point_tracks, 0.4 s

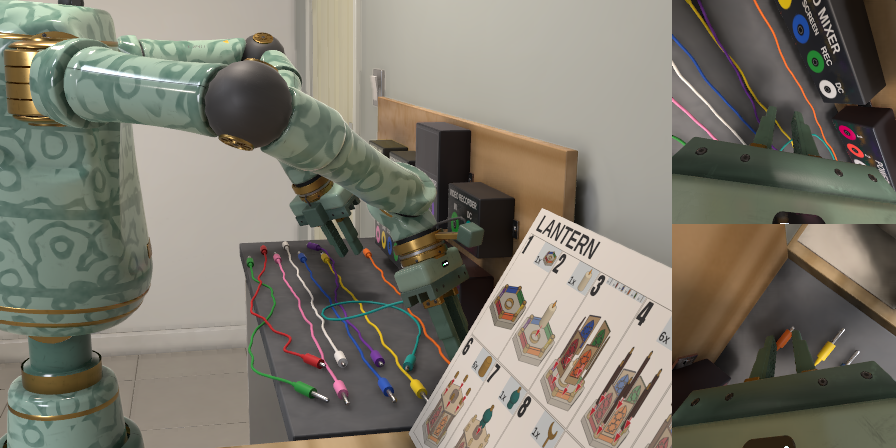R 161 158 1090, 36 93 -2, -51 18 -84, 23. L 23 42 1480, 45 81 37, 78 -15 -61, 23. Base. Camera 442, 0 -98 -21
0: (424.8, 258.5, 1.092)
1: (464.5, 339.1, 1.108)
2: (451.9, 349.2, 1.072)
10: (316.8, 191.2, 1.435)
11: (357.6, 245.2, 1.467)
12: (338.5, 248.5, 1.493)
base: (0.000, 0.000, 0.000)

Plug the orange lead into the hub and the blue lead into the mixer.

0: (424.6, 261.2, 1.094)
1: (464.6, 341.7, 1.109)
2: (451.5, 351.8, 1.073)
10: (308.2, 187.0, 1.518)
11: (333.9, 237.6, 1.581)
12: (312.3, 239.4, 1.592)
